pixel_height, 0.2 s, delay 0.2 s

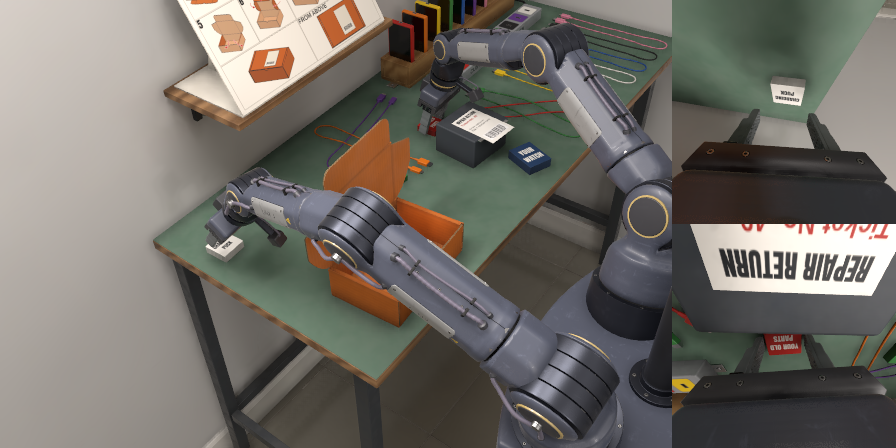R 144 1034 1463, -19 97 16, -62 1 -79, 57. L -297 979 1072, -40 78 47, -66 11 -74, 68. Base. Camera 1054, -5 68 74, 100 8 0

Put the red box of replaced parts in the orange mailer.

R431121020500500500494 L225227076 B500500500
